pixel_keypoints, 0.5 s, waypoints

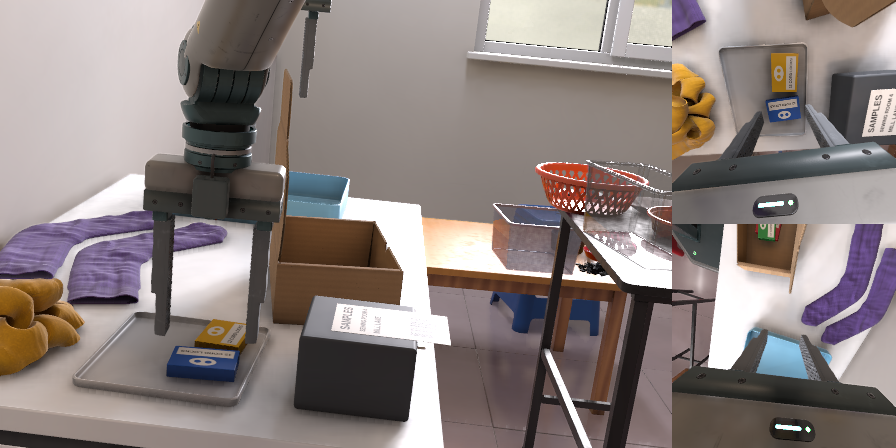R -86 -210 1287, -10 96 25, -99 -7 -12, 60. L -129 101 840, -10 96 25, 100 9 2, 78. Camera 374, 9 -96 -25

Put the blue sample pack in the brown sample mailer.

R450176500469299500418292500 L376520510417696510321682510
